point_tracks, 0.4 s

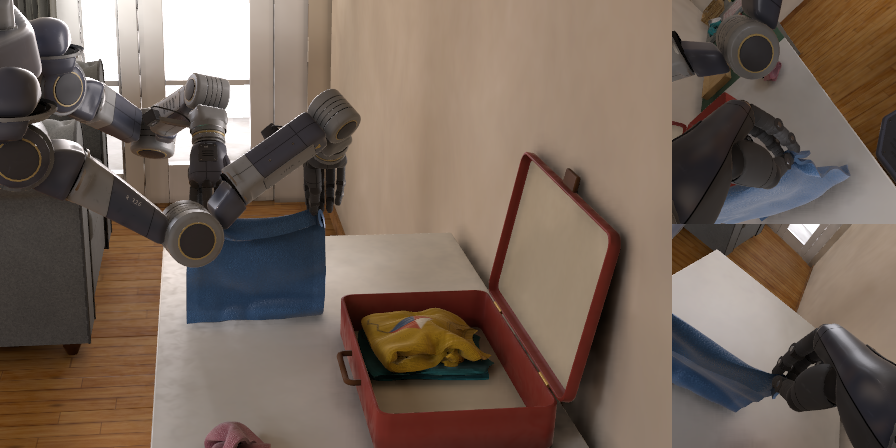R -38 -29 1904, -3 92 38, -13 -38 91, 0, tips 17 46 122, 22 58 126, 4 53 124, -12 49 121, -27 51 110. L -239 -6 1885, -2 95 32, -13 -32 94, 0, tips 14 -46 121, 27 -54 125, 4 -58 126, -13 -51 122, -27 -52 109. Base. Camera 858, 2 -94 -35
0: (315.2, 143.7, 1.858)
1: (314.4, 209.2, 1.895)
2: (313.2, 205.1, 1.913)
3: (0.017, 0.046, 0.122)
4: (0.022, 0.058, 0.126)
5: (0.004, 0.053, 0.124)
6: (-0.012, 0.049, 0.121)
7: (-0.027, 0.051, 0.110)
10: (199.5, 154.2, 1.846)
11: (200.9, 217.7, 1.894)
12: (201.0, 221.2, 1.875)
13: (0.014, -0.046, 0.121)
14: (0.027, -0.054, 0.125)
15: (0.004, -0.058, 0.126)
16: (-0.013, -0.051, 0.122)
17: (-0.027, -0.052, 0.109)
base: (0.000, 0.000, 0.000)

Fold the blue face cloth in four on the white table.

0: (311.5, 149.7, 1.917)
1: (311.0, 213.5, 1.951)
2: (310.1, 209.8, 1.970)
3: (0.020, 0.074, 0.105)
4: (0.020, 0.035, 0.116)
5: (0.005, 0.045, 0.121)
10: (199.0, 161.1, 1.900)
11: (200.2, 222.0, 1.950)
12: (200.3, 225.8, 1.931)
13: (0.020, -0.074, 0.106)
14: (0.019, -0.037, 0.117)
15: (0.005, -0.046, 0.120)
16: (-0.012, -0.049, 0.121)
